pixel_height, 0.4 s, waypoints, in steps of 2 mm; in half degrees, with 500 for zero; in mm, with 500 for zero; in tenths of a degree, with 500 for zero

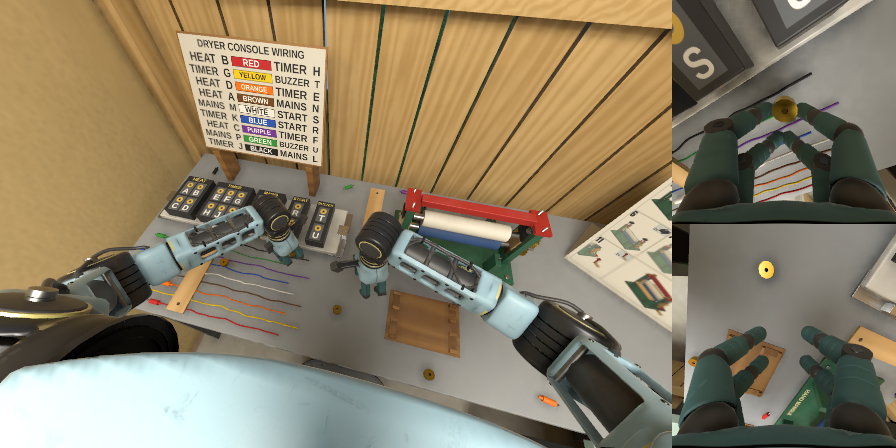R 80 615 233, 1 100 0, -18 0 98, 35, tips 19 -26 131, 19 26 131, -19 26 131, -19 -26 131. L -145 688 335, 0 100 0, 72 0 -70, 20, tips 18 19 131, 19 -18 131, -19 -6 131, -19 5 132. Base. Camera 1550, 0 84 55, 100 0 0

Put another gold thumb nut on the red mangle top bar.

R343302430500488501501t500500500i500500500m500500500r500500500 L287255431500500500486t500492498i500513496m500514493r500485493 B500500500
